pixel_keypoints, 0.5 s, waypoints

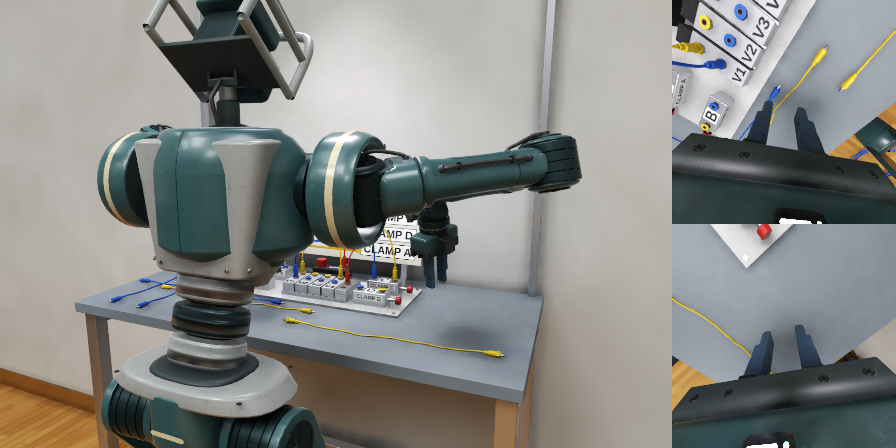R 228 126 1166, 11 93 36, 76 -32 57, 30. L -147 103 1304, 6 95 31, -6 32 -95, 30. Base. Camera 462, -1 -98 -19

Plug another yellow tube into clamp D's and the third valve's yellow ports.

R612542449634626405641611418 L470524442447590447455579448 B500500500
